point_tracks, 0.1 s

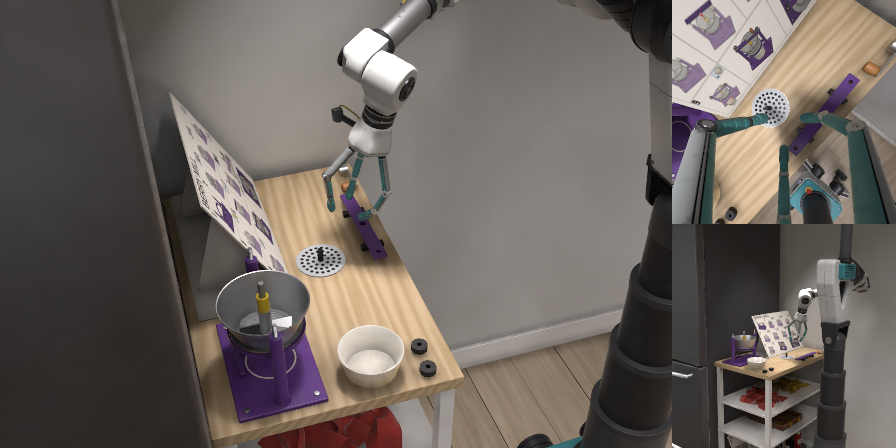R 24 -37 1641, -25 75 62, 88 -9 47, 56, tips 0 -34 199, 30 17 200, -30 17 199. Base. Camera 1109, -4 -78 -62
0: (363.6, 155.9, 1.568)
1: (330.3, 205.9, 1.624)
2: (363.7, 202.8, 1.659)
3: (0.000, -0.034, 0.199)
4: (0.030, 0.017, 0.200)
5: (-0.030, 0.017, 0.199)
base: (0.000, 0.000, 0.000)

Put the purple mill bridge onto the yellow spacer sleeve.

0: (361.0, 153.8, 1.613)
1: (339.2, 205.9, 1.677)
2: (373.6, 199.5, 1.700)
4: (0.029, 0.017, 0.200)
